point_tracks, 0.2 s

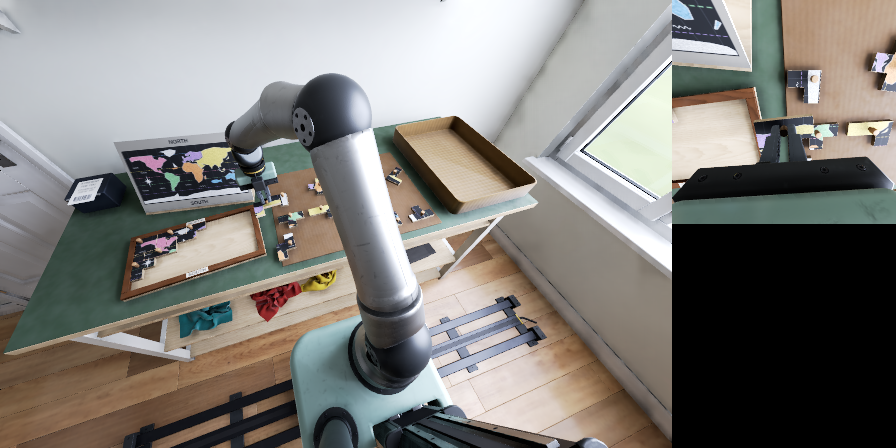R -232 -83 736, 0 59 80, 94 -27 19, 10. Base. Camera 631, 0 -60 -80
0: (253.5, 168.8, 0.639)
1: (259.7, 198.8, 0.733)
2: (269.0, 196.5, 0.739)
base: (0.000, 0.000, 0.000)

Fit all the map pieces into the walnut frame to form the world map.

0: (234.5, 172.2, 0.634)
1: (244.5, 201.6, 0.728)
2: (250.7, 200.0, 0.732)
